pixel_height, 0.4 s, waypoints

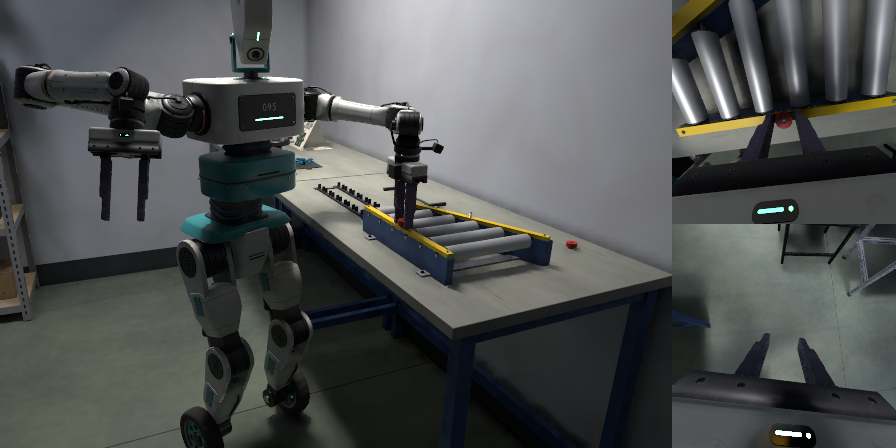R -409 306 950, 2 91 -42, -98 -7 -19, 52. L 187 429 1306, 0 100 0, 40 0 -92, 40. Base. Camera 523, 0 32 95, 100 -1 0

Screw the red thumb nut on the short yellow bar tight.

R122214217500500500500 L402220094500410500500
